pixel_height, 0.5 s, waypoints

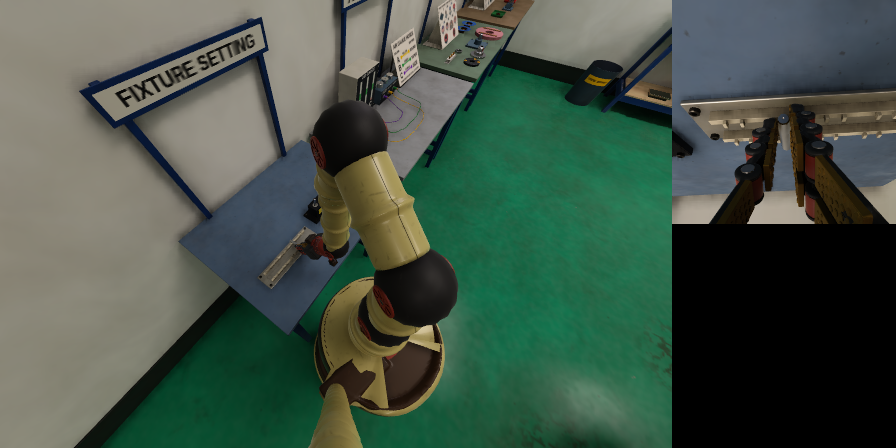R -140 845 412, -51 78 36, -59 -1 -81, 11. Camera 886, 0 85 53, 100 0 0

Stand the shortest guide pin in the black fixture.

R308236098534457480489
